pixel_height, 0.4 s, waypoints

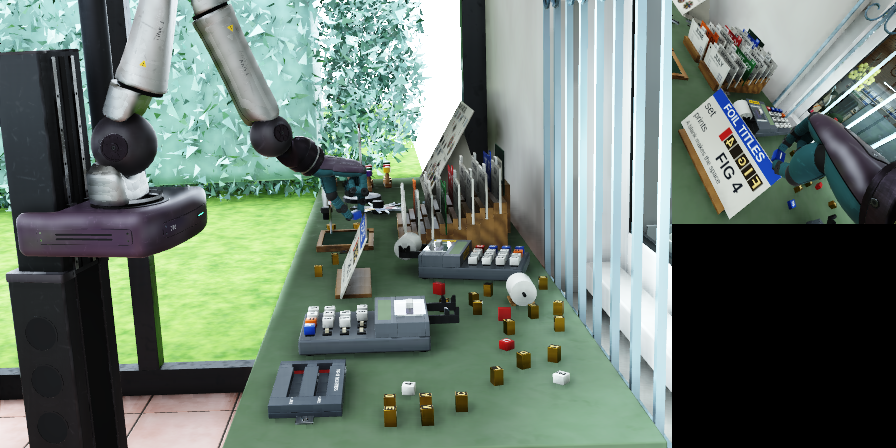R 19 328 1685, 27 95 15, 83 -31 46, 6, tips 15 32 124, 16 60 125, 6 45 63, -10 42 56, -22 42 51. Base. Camera 501, -1 21 98, 100 5 0

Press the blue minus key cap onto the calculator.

R341238149497446504494t501512497i501489497m500500500r500500500l501500500 B500500500
